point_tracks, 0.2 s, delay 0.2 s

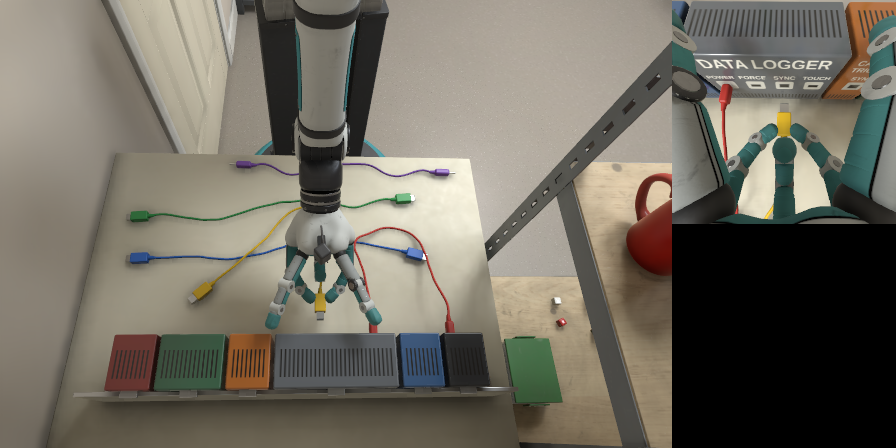R -25 115 705, -1 94 35, -63 -28 72, 91, tips 0 -125 123, 111 -36 129, 10 10 146, 13 -17 93, -13 -7 146. Base. Camera 756, 6 -43 -90
0: (319.4, 224.7, 0.662)
1: (341.5, 309.1, 0.665)
2: (299.4, 281.5, 0.745)
3: (0.000, -0.125, 0.123)
4: (0.111, -0.036, 0.129)
5: (0.010, 0.010, 0.146)
6: (0.013, -0.017, 0.093)
7: (-0.013, -0.007, 0.146)
base: (0.000, 0.000, 0.000)

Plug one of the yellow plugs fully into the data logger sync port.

0: (320.1, 232.7, 0.663)
1: (338.4, 315.4, 0.669)
2: (301.9, 290.5, 0.739)
3: (0.000, -0.124, 0.122)
4: (0.111, -0.036, 0.130)
5: (-0.001, 0.001, 0.137)
7: (-0.001, 0.001, 0.138)
